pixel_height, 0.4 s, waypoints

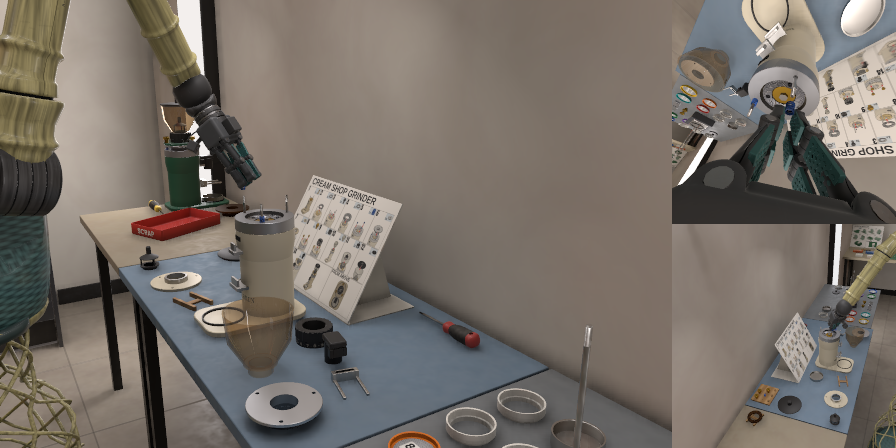R -207 264 1368, 53 82 -22, 38 0 93, 11. Base. Camera 594, 0 27 96, 100 1 0

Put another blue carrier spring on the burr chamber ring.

R246184309500500500496 B500500500
